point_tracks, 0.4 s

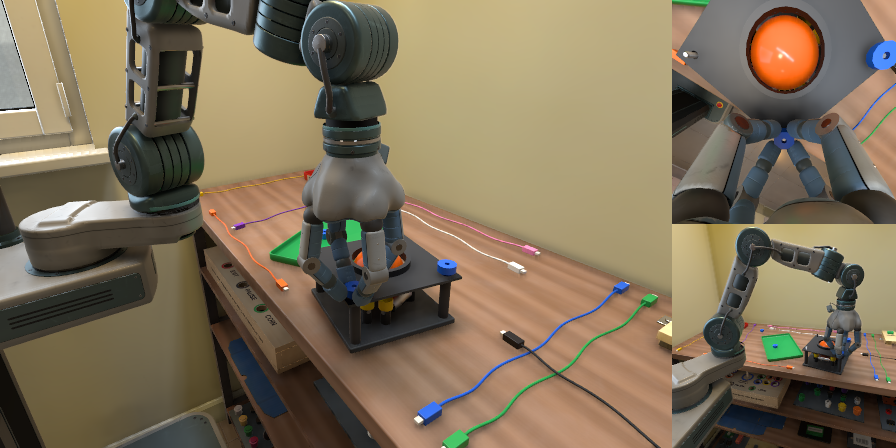R 22 71 479, 3 92 38, 37 35 -86, 18, tips 0 -18 157, 18 0 158, 0 19 157, -19 0 157. Base. Camera 345, -3 -92 -38
0: (351.6, 186.2, 0.433)
1: (346.9, 275.5, 0.495)
2: (360.0, 290.6, 0.463)
3: (0.000, -0.018, 0.157)
4: (0.018, 0.000, 0.158)
5: (0.000, 0.019, 0.157)
6: (-0.019, 0.000, 0.157)
base: (0.000, 0.000, 0.000)

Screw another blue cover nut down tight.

0: (351.8, 185.3, 0.433)
1: (357.7, 277.2, 0.489)
2: (348.9, 286.4, 0.470)
3: (0.000, -0.005, 0.151)
4: (0.001, 0.000, 0.148)
5: (0.000, 0.001, 0.148)
6: (-0.002, 0.000, 0.148)
